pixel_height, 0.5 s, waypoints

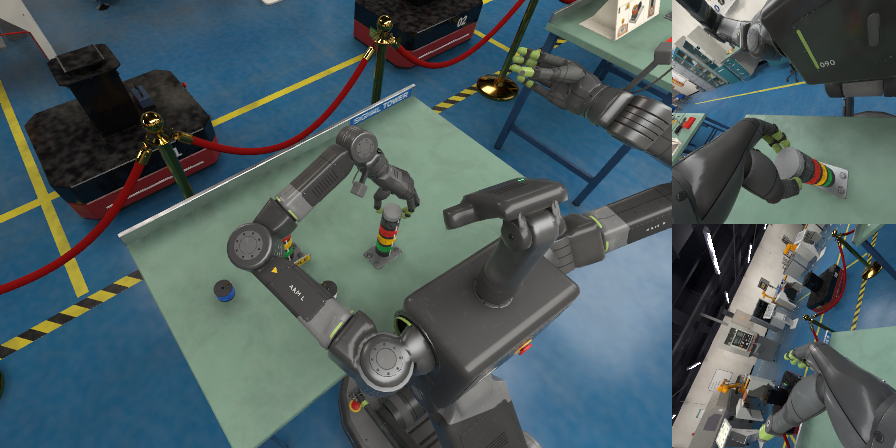R 360 408 647, -93 -7 36, 33 27 91, 96, tips 15 -12 123, 21 106 124, 4 106 125, -13 107 122, -28 104 102. L 150 750 550, 0 100 1, -99 0 15, 47, tips 18 -15 125, 24 -77 126, 6 -77 126, -10 -43 56, -22 -42 51. Base. Camera 970, 1 83 56, 100 -1 0

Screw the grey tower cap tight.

R523062563500500500500t500500500 L393200262500490500524t498511500i500488500m501487500r500502508l500501506 B500500500
